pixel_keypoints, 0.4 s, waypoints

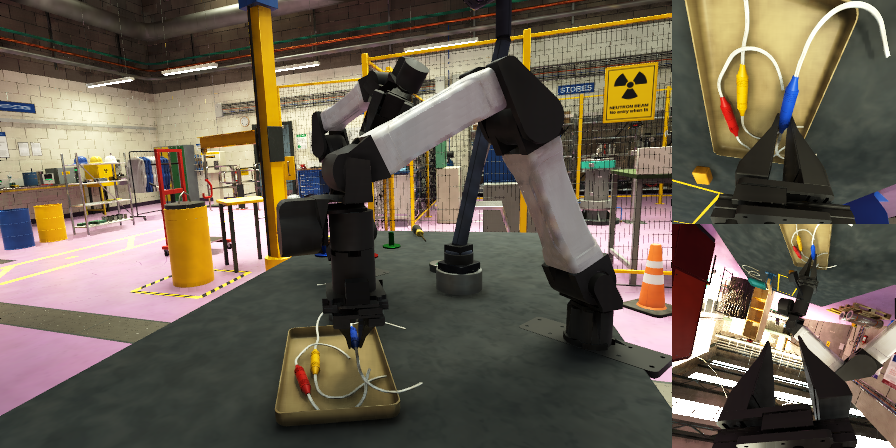R 70 -153 821, -35 55 -76, 90 43 -10, 36. L 27 168 584, 5 99 14, 100 -6 4, 13. Camera 1159, -6 -99 -16

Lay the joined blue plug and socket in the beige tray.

R548355500522380500544395500 L511581506525697505507700506
